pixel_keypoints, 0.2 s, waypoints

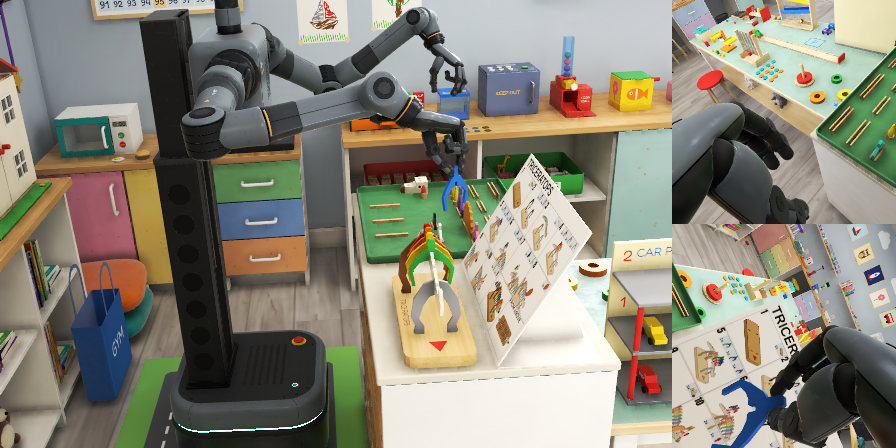R 244 -117 1548, 35 94 5, 91 -35 22, 1, tips 16 34 123, 24 58 125, 6 45 63, -14 43 57. L 325 -404 2264, -16 97 16, -93 -21 31, 42, tips 17 -17 124, 26 -76 125, 6 -76 124, -13 -40 66. Base. Camera 814, -6 -91 -40

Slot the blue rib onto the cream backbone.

R595335479609421477616418475t503510497i499491497m500500500r500500500 L614238500598296499616300501t500500500i501500500m500500500r500500500
